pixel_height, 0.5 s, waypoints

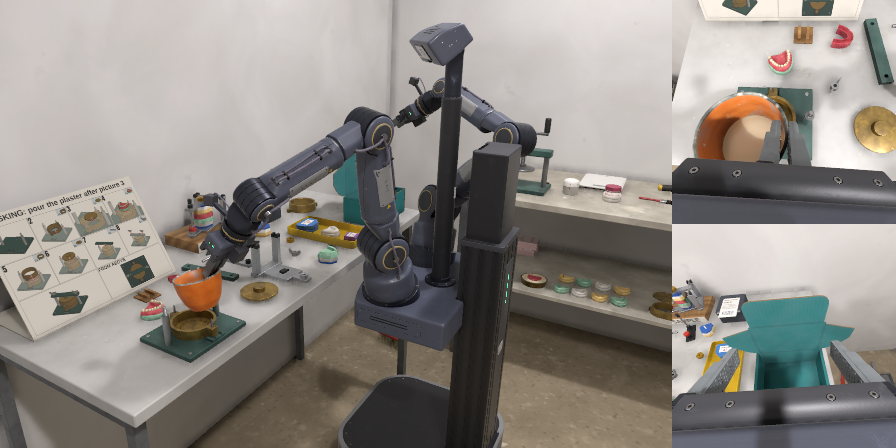R 188 343 1835, -70 57 42, 52 0 85, 110. L -283 524 1097, -52 82 23, 54 10 84, 8. Base. Camera 677, 0 35 94, 100 1 0

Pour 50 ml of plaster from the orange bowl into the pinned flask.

L216278130489501481492 B500500500
